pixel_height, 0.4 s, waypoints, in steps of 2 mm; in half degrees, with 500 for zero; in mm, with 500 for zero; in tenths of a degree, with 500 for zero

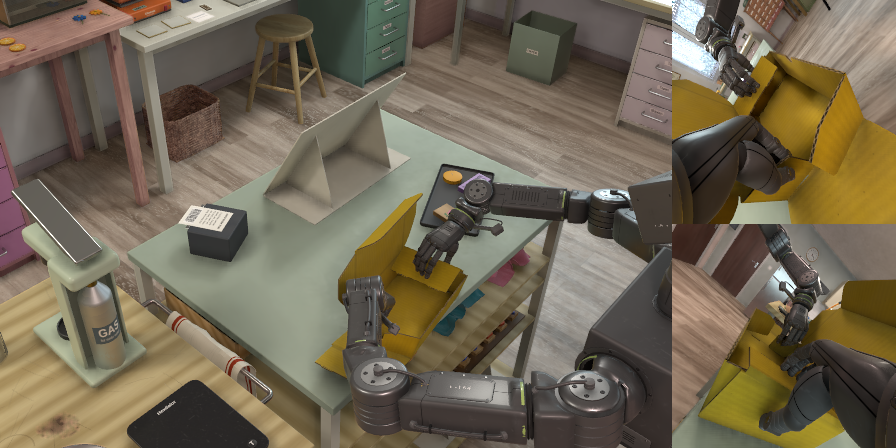R 243 1165 1286, -27 92 -27, -67 -38 -64, 57, tips 12 5 105, 18 75 106, 4 76 105, -11 76 102, -24 78 91. L 99 1182 1133, -20 97 11, -57 -3 -82, 0, tips 10 -32 103, 18 -42 105, 3 -42 107, -10 -40 101, -23 -42 91. Base. Camera 2027, 1 62 78, 100 -1 0

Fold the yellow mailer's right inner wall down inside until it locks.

R433273426516500484502t500498500i500500500m500499500r500500500l500500500 L374326419499500500500t501470484i497522488m501501500r501504498l500500500
